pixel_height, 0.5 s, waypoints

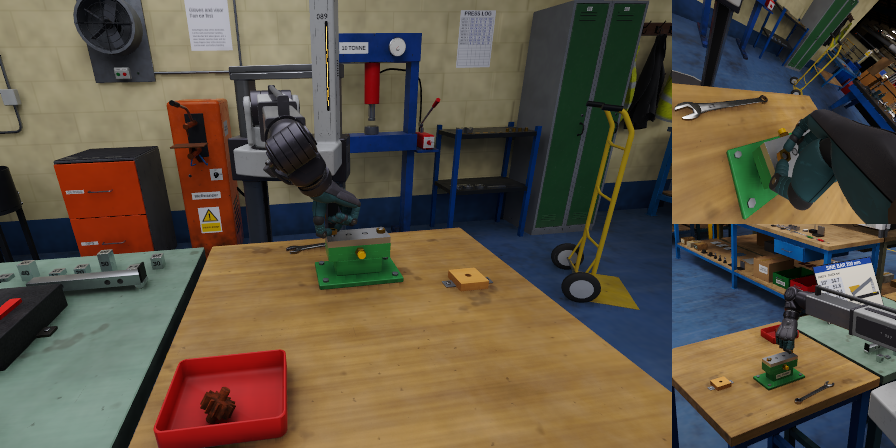R -11 297 709, 0 100 1, 70 0 72, 0, tips 17 34 104, 19 62 104, 7 32 73, -8 29 66, -17 31 58. Base. Camera 394, -1 36 93, 100 2 0

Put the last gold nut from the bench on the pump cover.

R332235097499610501501t501502498i501496498m500500500r499500498l500500501 B500500500
